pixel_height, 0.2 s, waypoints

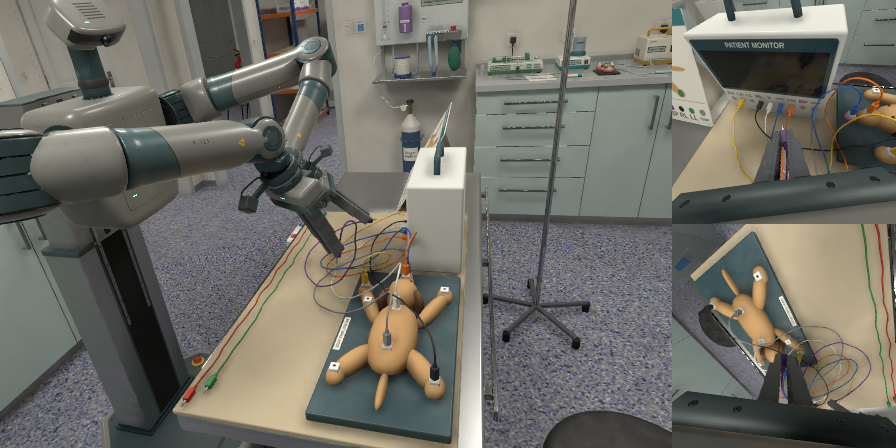R -48 424 754, 38 91 18, -62 11 78, 11. L 22 516 1065, 70 71 6, 9 1 -100, 11. Base. Camera 641, -4 44 89, 99 10 0

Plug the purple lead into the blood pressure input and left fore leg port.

R347261168518508485489 L376225110499522500489 B500500500
